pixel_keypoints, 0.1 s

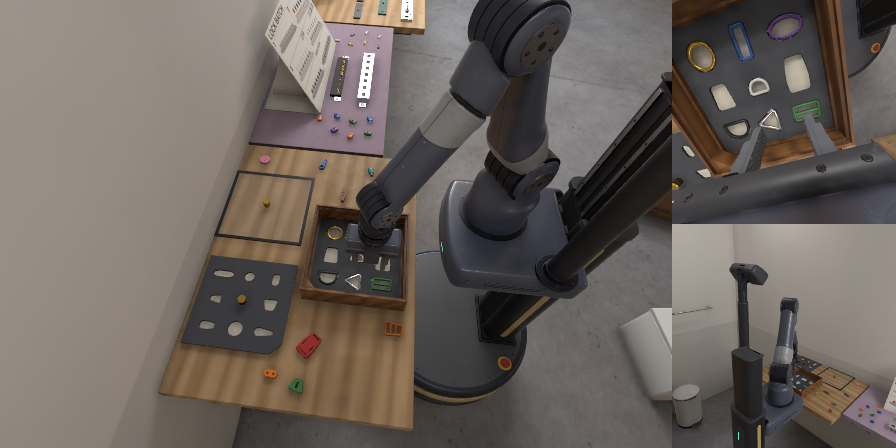R 76 90 888, -1 56 83, 99 11 -6, 52. Base. Camera 871, 1 -56 -83

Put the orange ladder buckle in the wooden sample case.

R551549461527585466561591465 B500500500
